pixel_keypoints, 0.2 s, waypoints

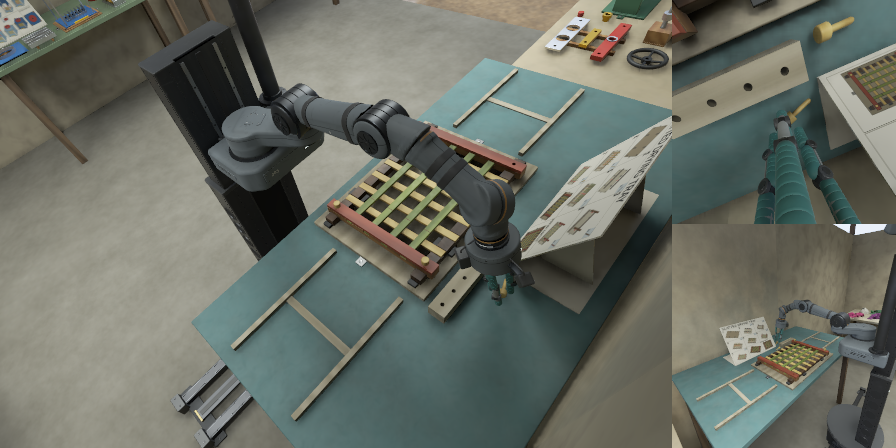R 369 152 876, 37 64 68, 39 -77 51, 30. Base. Camera 869, -18 -60 -78

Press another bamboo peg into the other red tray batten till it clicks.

R658558511661617509665589509 B500500500
